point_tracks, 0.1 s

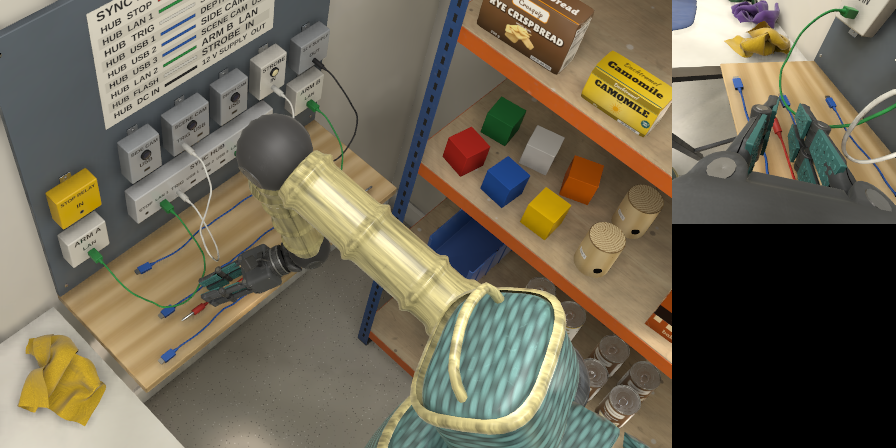R -257 139 1842, -88 39 27, -21 -82 53, 24. Base. Camera 1696, 11 -56 -82
0: (261.5, 267.3, 1.810)
1: (213.8, 298.3, 1.831)
2: (211.0, 280.1, 1.854)
base: (0.000, 0.000, 0.000)

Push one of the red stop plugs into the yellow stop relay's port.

0: (255.1, 266.9, 1.819)
1: (209.3, 300.2, 1.839)
2: (205.4, 282.2, 1.862)
